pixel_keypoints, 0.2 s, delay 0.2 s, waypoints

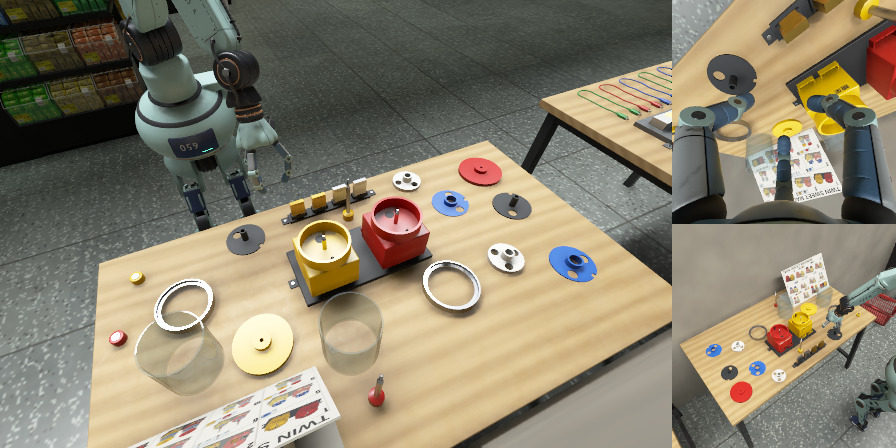R -165 -105 801, 16 86 48, 73 23 -65, 66, tips 0 -46 147, 33 19 147, -33 19 147. Base. Camera 718, -3 -65 -76

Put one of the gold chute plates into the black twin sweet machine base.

R429370559434435543448441558t500515498i489494496m512494496 B500500500
